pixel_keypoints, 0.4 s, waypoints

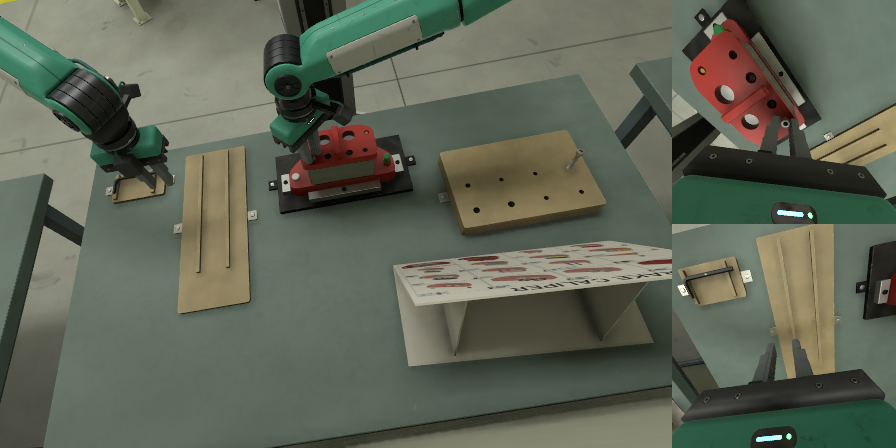R -344 -86 751, 11 45 88, 99 -17 -4, 24. L -50 -141 766, 12 46 88, -61 73 -30, 16. Base. Camera 1541, -11 -45 -89

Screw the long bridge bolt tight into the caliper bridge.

R287375501313437500335431501 L462328500471398504478388497 B500500500
